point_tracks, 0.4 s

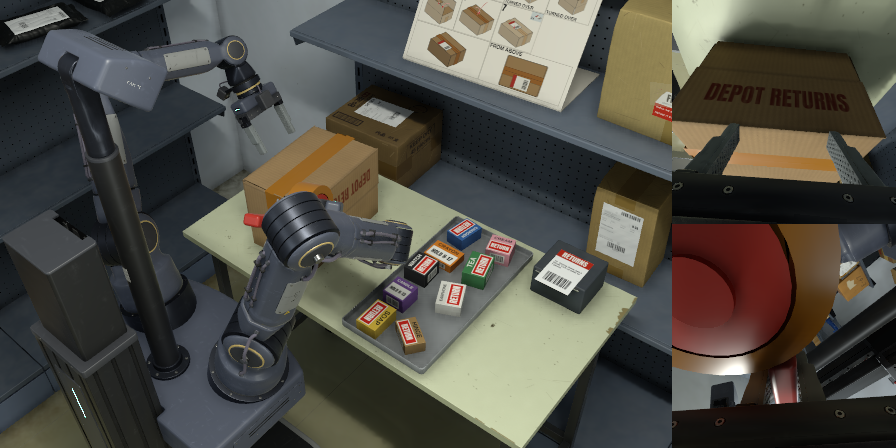R -115 -6 1396, -98 -18 12, -17 98 7, 22. L -141 -201 1761, 45 83 32, 60 -55 58, 90. Base. Camera 1218, -5 -75 -66
0: (336.2, 231.6, 1.381)
1: (275.3, 209.0, 1.394)
2: (271.5, 231.0, 1.397)
10: (250.1, 92.3, 1.723)
11: (290.0, 126.5, 1.793)
12: (259.5, 149.2, 1.730)
base: (0.000, 0.000, 0.000)

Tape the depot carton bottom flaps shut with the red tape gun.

0: (378.9, 246.5, 1.375)
1: (316.0, 255.1, 1.402)
2: (318.5, 265.5, 1.402)
10: (239.4, 104.5, 1.772)
11: (286.8, 132.8, 1.812)
12: (256.4, 155.4, 1.748)
